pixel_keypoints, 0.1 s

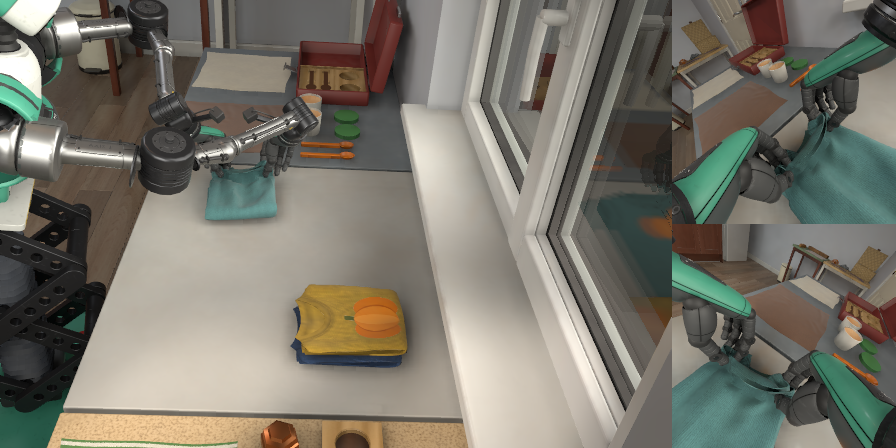R -164 -123 1572, -28 83 48, -21 -54 81, 1, tips 17 43 122, 22 60 125, 4 58 125, -12 54 122, -28 56 109. L -269 -124 1564, 17 87 46, -32 49 -81, 4, tips 16 -41 123, 20 -60 124, 4 -60 125, -13 -56 122, -27 -58 109. Base. Camera 870, 6 -81 -58

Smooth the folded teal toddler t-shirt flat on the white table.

R442354505431425504430421501t500512495i499490497m500495498r500500500l500500500 L372350506384423505387420501t500497499i500503499m500502499r500499500l500500500 B500500500
